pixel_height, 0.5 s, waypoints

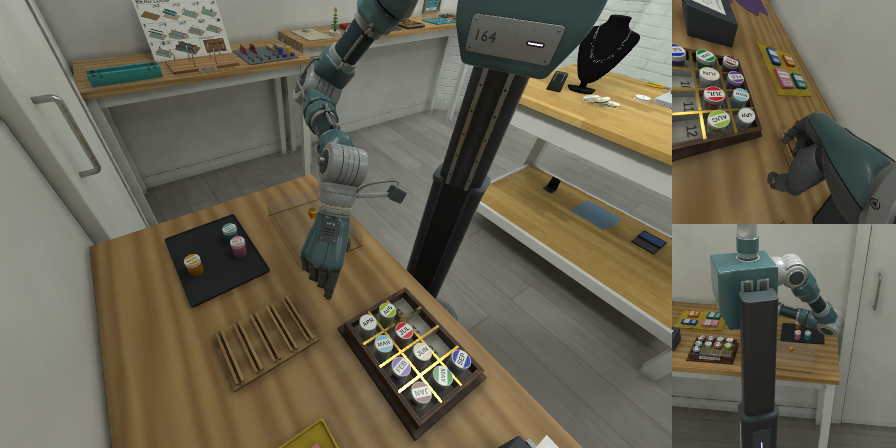R 12 499 364, 0 100 1, -25 1 -97, 32, tips 15 14 125, 15 79 125, 6 44 74, -10 40 66, -21 39 59. Base. Camera 586, 2 69 72, 100 -4 0

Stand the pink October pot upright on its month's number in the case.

R255241085500500500501i500500500m500500500r500500500l500499500
